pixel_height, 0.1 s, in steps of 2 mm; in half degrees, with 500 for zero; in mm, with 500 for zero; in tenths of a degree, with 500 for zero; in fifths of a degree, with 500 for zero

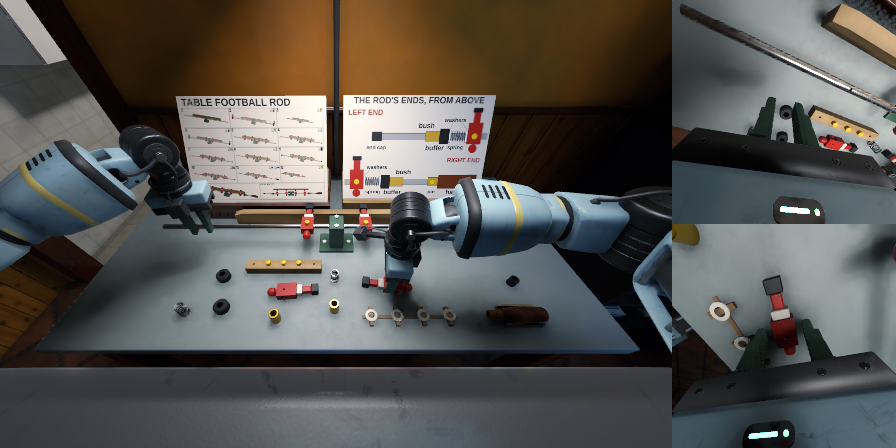R 131 485 284, 0 100 1, 13 -1 99, 49. L -330 405 374, 0 100 1, 98 -1 18, 24. Base. Head 0 46. Camera 1430, 0 72 69, 100 0 0

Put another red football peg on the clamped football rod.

R388277471500500500500 L201227513 B500500500
